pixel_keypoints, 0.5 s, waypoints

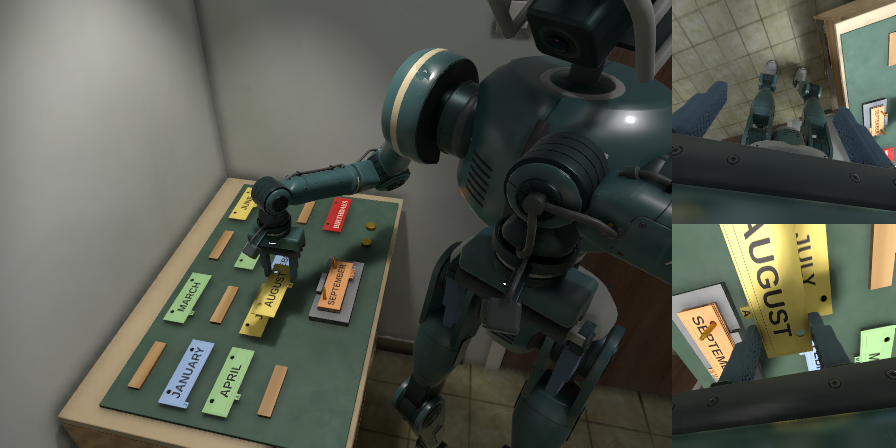R -122 108 1073, 2 78 62, -97 -13 20, 49. L 173 127 509, 2 77 64, -71 -44 55, 110. Base. Camera 862, -2 -77 -64

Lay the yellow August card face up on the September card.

R499476542513540541487534539 L690556500 B500500500
